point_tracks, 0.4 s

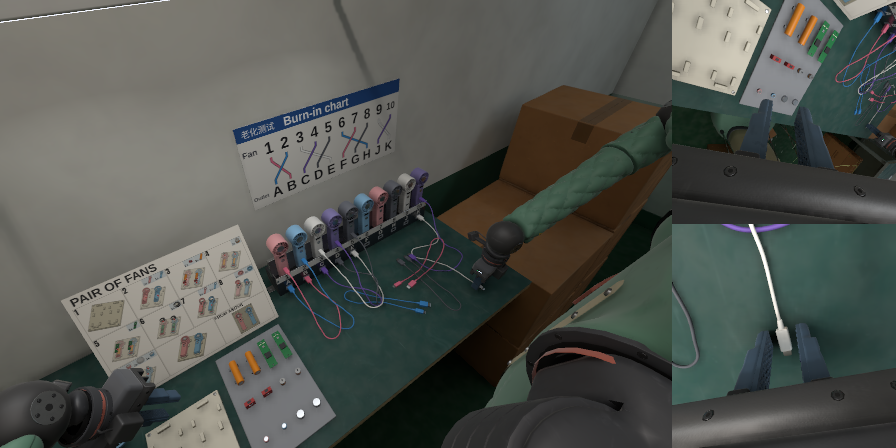R 441 181 1011, -1 70 72, 77 -45 45, 25. L -292 311 562, 36 38 85, 51 -84 16, 24. Base. Camera 842, -5 -75 -66
0: (491.8, 257.5, 0.925)
1: (473.8, 285.5, 1.001)
2: (482.2, 277.8, 1.021)
10: (96.0, 412.6, 0.459)
11: (172.3, 392.8, 0.565)
12: (157.0, 416.7, 0.558)
base: (0.000, 0.000, 0.000)

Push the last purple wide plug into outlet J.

0: (485.6, 243.9, 0.915)
1: (466.1, 271.9, 0.994)
2: (475.1, 264.7, 1.013)
10: (96.1, 412.8, 0.459)
11: (172.4, 392.9, 0.565)
12: (157.1, 416.8, 0.558)
